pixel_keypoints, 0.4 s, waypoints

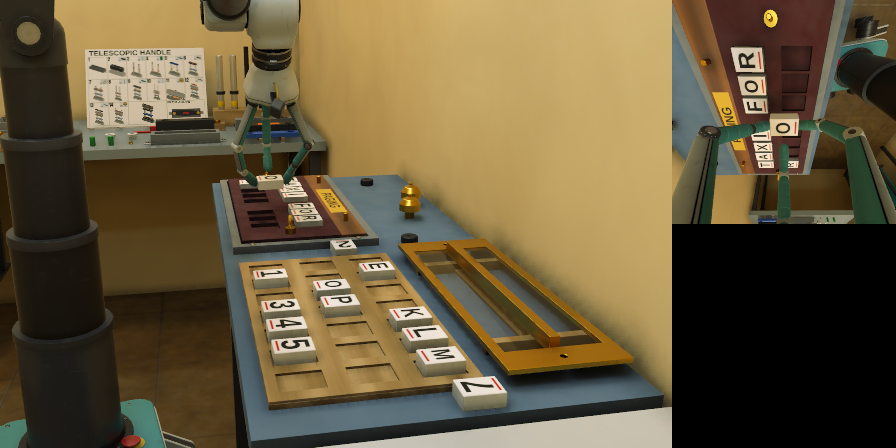R -112 -85 1246, -7 78 62, -94 -26 22, 40, tips 0 -29 199, 25 15 200, -18 10 198. Base. Camera 360, 0 -96 -29

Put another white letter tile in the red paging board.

R420319582430409581409400577t500505499i494493498m500500500
